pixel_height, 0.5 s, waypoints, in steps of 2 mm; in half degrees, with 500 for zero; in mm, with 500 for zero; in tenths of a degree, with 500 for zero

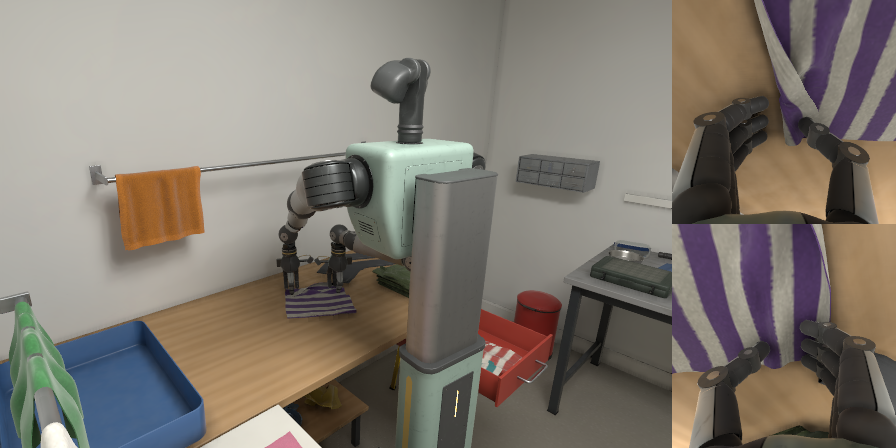R 7 753 1531, -4 100 2, -23 -3 97, 36, tips 0 -26 143, 23 27 146, 0 28 145, -23 28 145. L -178 752 1512, 3 100 -2, 12 -3 -99, 34, tips 0 26 144, 23 -26 146, 0 -26 146, -23 -27 146. Base. Camera 1550, 0 30 95, 100 -1 0

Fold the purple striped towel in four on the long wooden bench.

R336287397500500500467t500519496i500487499m500487499r500485498 L291288398499500499476t500488499i500511500m500511500r500511500 B500500500
